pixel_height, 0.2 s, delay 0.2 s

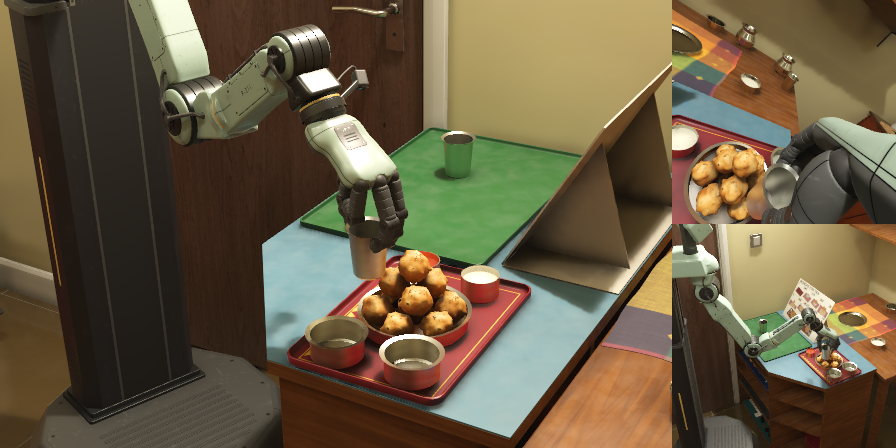R 21 699 1396, -1 100 1, 60 2 -80, 48, tips 20 21 149, 31 88 150, 8 88 150, -13 51 67. Camera 861, -2 44 90, 100 3 0

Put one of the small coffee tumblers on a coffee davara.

R397263156499500499485t501509499i499496500m500496499r500500500
